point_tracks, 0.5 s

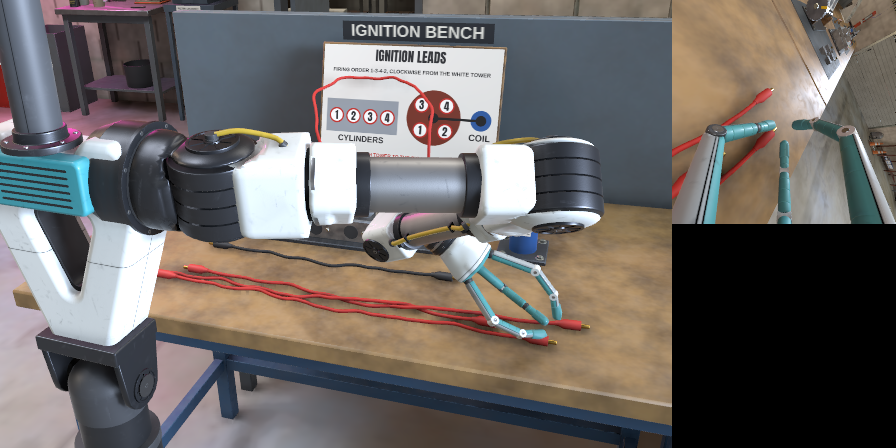R 342 159 1142, 77 63 -1, -4 4 -100, 30, tips 0 -22 199, 18 10 199, -18 11 199. Base. Camera 699, -4 -90 -43
0: (487.4, 274.1, 1.143)
1: (540.7, 318.1, 1.167)
2: (548.5, 323.5, 1.118)
3: (0.000, -0.022, 0.199)
4: (0.018, 0.010, 0.199)
5: (-0.018, 0.011, 0.199)
base: (0.000, 0.000, 0.000)

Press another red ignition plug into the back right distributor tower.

0: (477.8, 290.0, 1.163)
1: (530.7, 332.9, 1.186)
2: (537.9, 338.6, 1.137)
3: (0.000, -0.021, 0.199)
4: (0.018, 0.010, 0.200)
5: (-0.017, 0.011, 0.199)
